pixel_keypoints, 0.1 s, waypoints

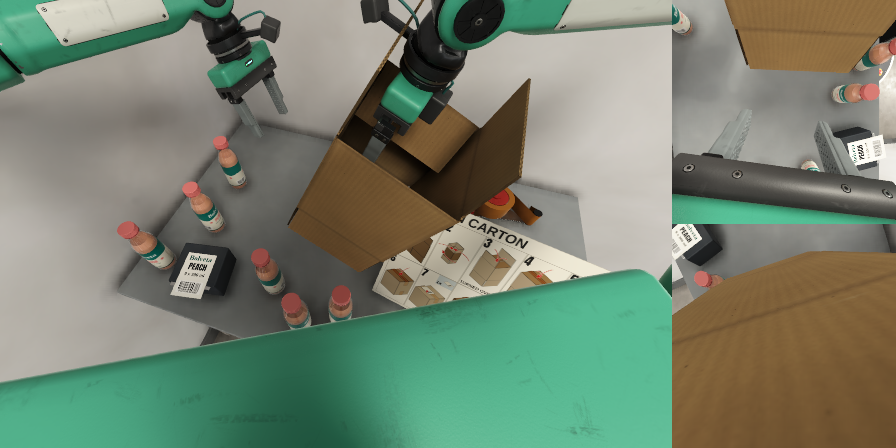R 76 -136 450, -24 37 90, 51 -74 45, 109. L -133 -209 567, 31 63 71, -51 74 -44, 69. Base. Head -10 58. Camera 748, 0 -52 -85

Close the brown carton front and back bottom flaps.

R598317557541441543574364543 L400249502420361504445326500 B500500500 E504498
